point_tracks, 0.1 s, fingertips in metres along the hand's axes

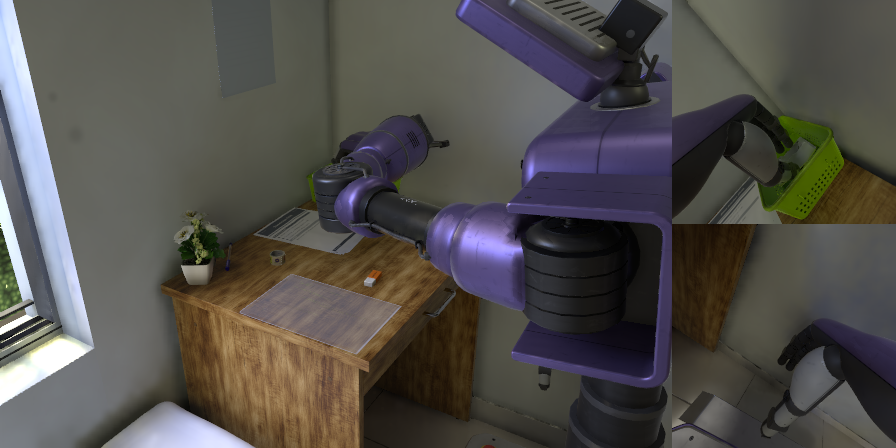R 571 359 1555, 3 91 41, 52 -36 77, 118, tips 16 -21 214, 37 123 219, 7 123 219, -22 124 213, -48 128 191. L 81 -127 1804, -21 71 67, 52 67 -54, 38, tips 25 -37 219, 37 -101 220, 7 -102 220, -22 -103 213, -49 -106 191. Camera 1445, -2 -91 -41
0: (554.5, 319.4, 1.506)
1: (542.6, 371.8, 1.502)
2: (554.6, 343.7, 1.609)
3 thumb: (0.016, -0.021, 0.214)
4 index: (0.037, 0.123, 0.219)
5 middle: (0.007, 0.123, 0.219)
6 ring: (-0.022, 0.124, 0.213)
7 little: (-0.048, 0.128, 0.191)
10: (371.1, 151.4, 1.723)
11: (366.4, 188.0, 1.788)
12: (356.2, 176.2, 1.819)
13 thumb: (0.025, -0.037, 0.219)
14 index: (0.037, -0.101, 0.220)
15 middle: (0.007, -0.102, 0.220)
16 ring: (-0.022, -0.103, 0.213)
17 little: (-0.049, -0.106, 0.191)

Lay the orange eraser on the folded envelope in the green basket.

0: (554.5, 319.3, 1.506)
1: (542.5, 371.8, 1.501)
2: (554.6, 343.7, 1.608)
3 thumb: (0.016, -0.022, 0.215)
4 index: (0.037, 0.124, 0.220)
5 middle: (0.007, 0.123, 0.220)
10: (371.6, 143.4, 1.708)
11: (367.7, 180.8, 1.772)
12: (357.7, 169.6, 1.804)
13 thumb: (0.025, -0.039, 0.218)
